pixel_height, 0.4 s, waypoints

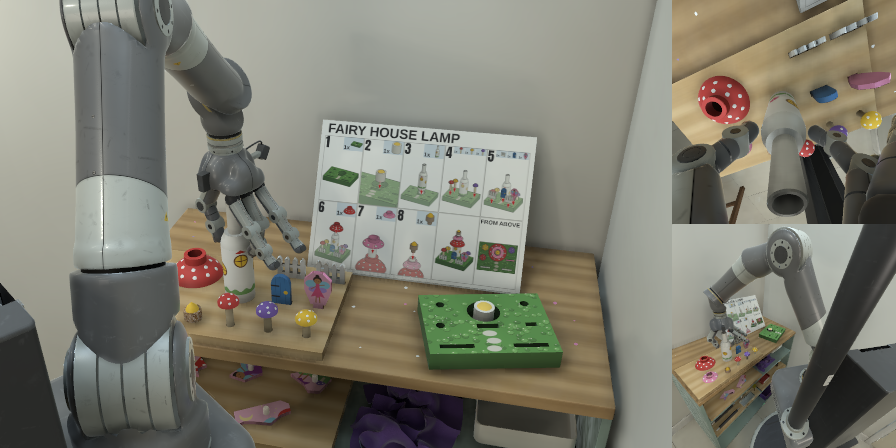R -182 685 1129, 3 100 -2, 79 -3 -62, 61, tips 0 -44 176, 30 125 157, 0 41 178, -30 119 162. Camera 828, 0 50 86, 100 0 0

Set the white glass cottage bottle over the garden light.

R235238142500500500476t500508500i500500499m500492500r500506494
